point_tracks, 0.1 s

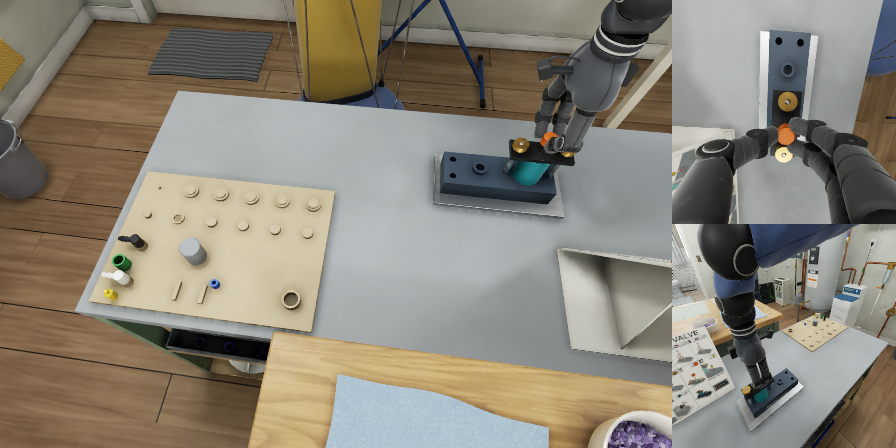R 380 -153 689, 3 47 88, 14 -87 47, 10, tips 0 -17 176, 15 15 177, -15 15 177. Base. Camera 704, -2 -48 -88
0: (588.4, 81.4, 0.583)
1: (552.6, 142.2, 0.682)
2: (550.6, 129.0, 0.696)
3: (0.000, -0.017, 0.176)
4: (0.015, 0.015, 0.177)
5: (-0.015, 0.015, 0.177)
base: (0.000, 0.000, 0.000)

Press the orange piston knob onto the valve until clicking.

0: (585.2, 85.5, 0.590)
1: (549.8, 142.9, 0.691)
2: (548.5, 134.2, 0.700)
3: (0.000, 0.004, 0.166)
4: (0.015, -0.002, 0.170)
5: (-0.015, -0.002, 0.170)
